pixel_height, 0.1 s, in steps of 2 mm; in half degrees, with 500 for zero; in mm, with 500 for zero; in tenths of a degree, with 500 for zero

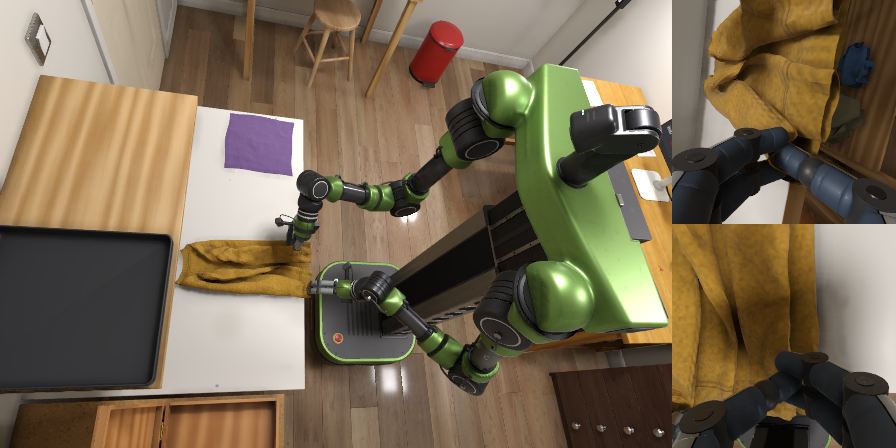R 158 1160 450, -12 99 -9, -10 8 99, 0, tips 0 3 141, 12 2 145, -12 2 145. L 234 1215 320, -86 50 11, 51 85 10, 0, tips 0 3 141, 12 -5 144, -12 -4 144. Base. Camera 2041, 23 89 40, 97 -25 0

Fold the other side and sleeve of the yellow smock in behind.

R287238444500498503500t500499500i500498499m500498499 L311287413500500500500t500481489i500516491m500516491 B500500500
